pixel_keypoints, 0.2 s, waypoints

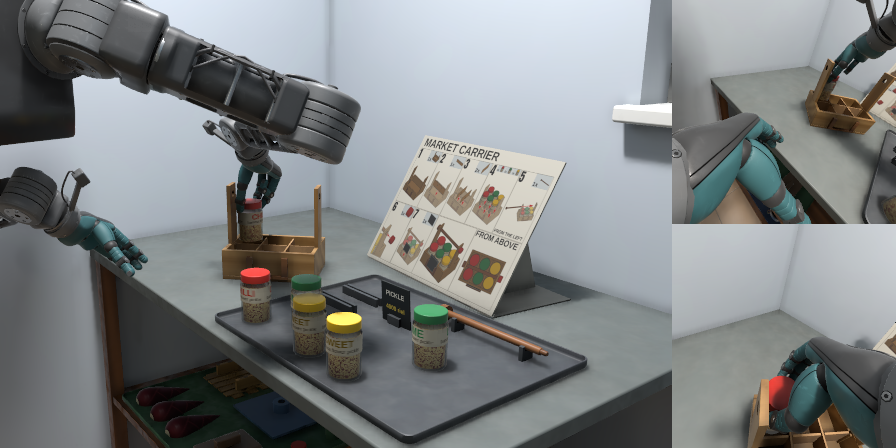R -181 -43 1516, -26 88 40, 52 -22 83, 44, tips 15 16 124, 24 74 125, 6 76 125, -10 42 56. L -359 73 1279, 69 71 15, 11 10 -99, 96, tips 15 12 123, 21 -106 124, 4 -106 125, -13 -107 122. Base. Camera 474, 0 -97 -25

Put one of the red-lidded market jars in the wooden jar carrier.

R428395501408475505421468497t501520496i499490498m500489497r500500501 L250488500 B500500500
